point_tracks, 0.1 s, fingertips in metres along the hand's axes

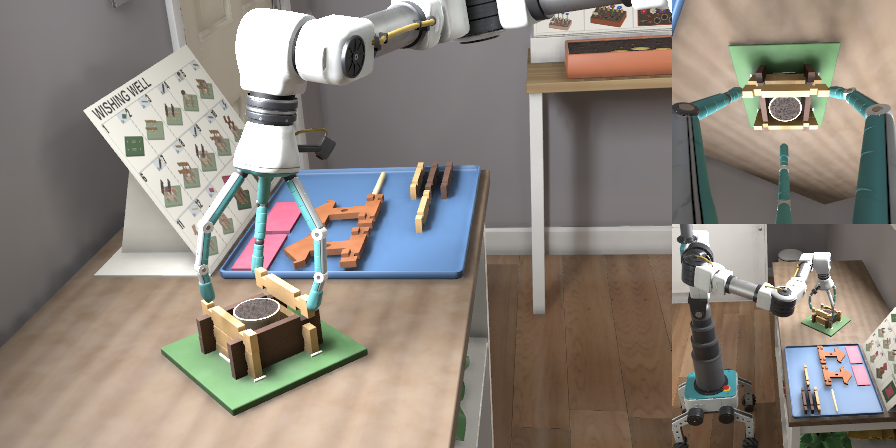R -97 76 1126, -10 96 26, 7 26 -96, 129, tips 0 -73 199, 67 40 200, -54 31 201. Base. Camera 1383, -10 -92 -38
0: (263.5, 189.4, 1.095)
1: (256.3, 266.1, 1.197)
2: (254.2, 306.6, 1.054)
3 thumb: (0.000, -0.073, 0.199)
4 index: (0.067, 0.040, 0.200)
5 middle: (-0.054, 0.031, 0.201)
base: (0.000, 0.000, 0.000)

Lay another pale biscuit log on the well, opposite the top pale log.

0: (263.6, 192.8, 1.096)
1: (256.5, 270.2, 1.192)
2: (254.5, 307.9, 1.063)
3 thumb: (0.000, -0.064, 0.200)
4 index: (0.055, 0.027, 0.202)
